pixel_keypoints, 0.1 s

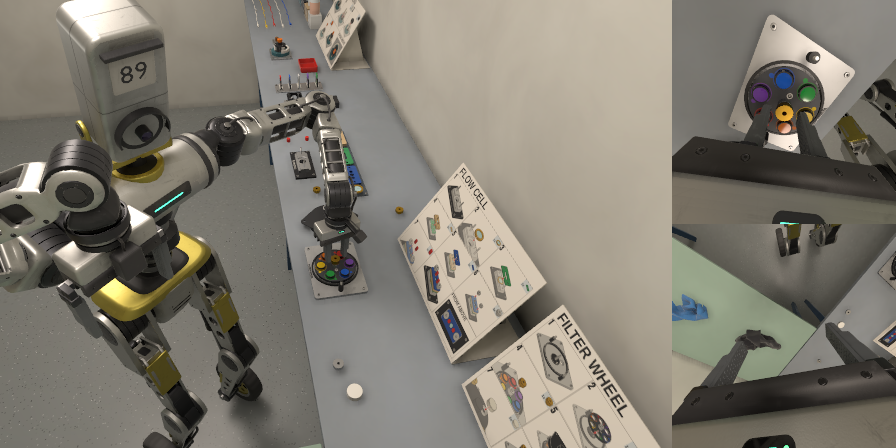R -281 101 643, -3 73 68, 55 -56 62, 110. L -1 82 1263, -4 73 68, -89 29 -35, 37. Base. Camera 1833, 3 -73 -68

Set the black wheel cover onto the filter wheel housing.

R269515500 L501480499488537496511523502 B500500500
